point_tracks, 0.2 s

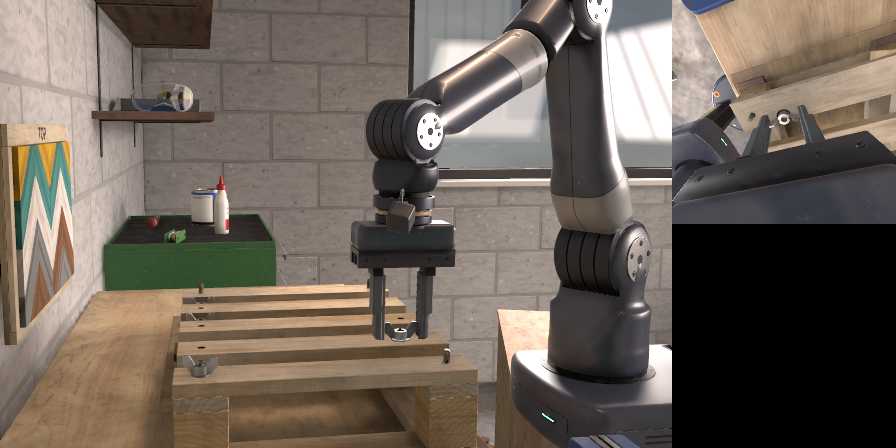R 74 118 875, -2 99 13, -98 1 -17, 40. Base. Camera 403, 1 -99 -13
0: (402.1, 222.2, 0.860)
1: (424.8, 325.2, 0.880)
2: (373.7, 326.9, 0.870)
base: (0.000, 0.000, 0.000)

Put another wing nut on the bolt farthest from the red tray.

0: (439.2, 223.4, 0.867)
1: (456.4, 325.8, 0.886)
2: (416.1, 327.3, 0.878)
